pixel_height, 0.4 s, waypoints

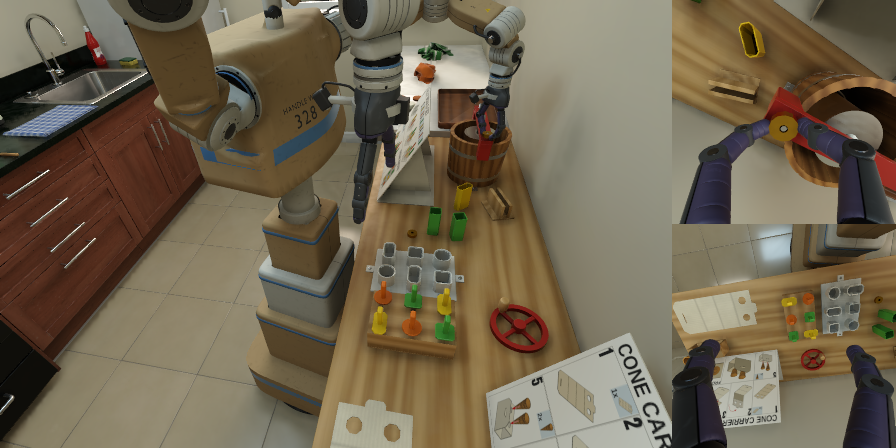R 41 307 447, 0 100 0, 39 0 92, 126, tips 0 -74 146, 0 74 147. L 437 536 1026, 0 100 0, -35 0 94, 23, tips 0 20 145, 0 -20 146. Base. Camera 760, -4 65 76, 100 6 0

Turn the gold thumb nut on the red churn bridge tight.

R375183453500500500500i500500500 L487132224500612500485t500486495i500521492
